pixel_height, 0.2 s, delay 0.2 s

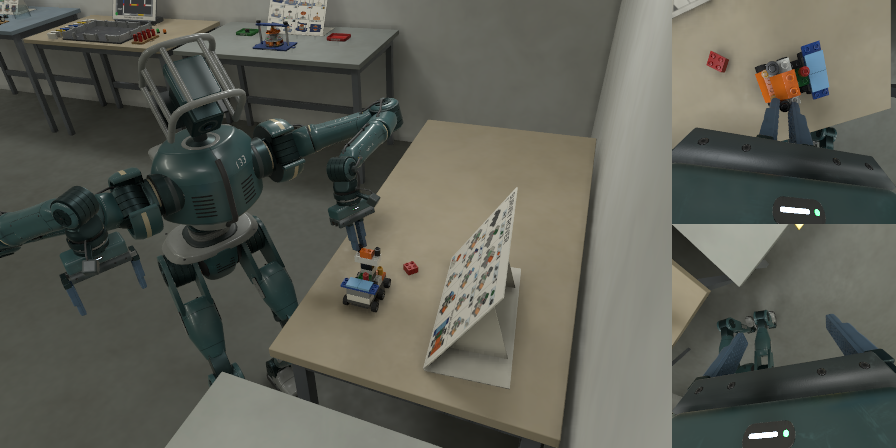R -497 690 783, 0 100 0, -81 0 -58, 110. L -1 846 1106, 15 96 -22, -81 -1 -59, 14. Base. Camera 996, -4 58 82, 100 7 0

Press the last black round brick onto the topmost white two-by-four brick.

R112294306500500500500 L358243148501500500486 B500500500
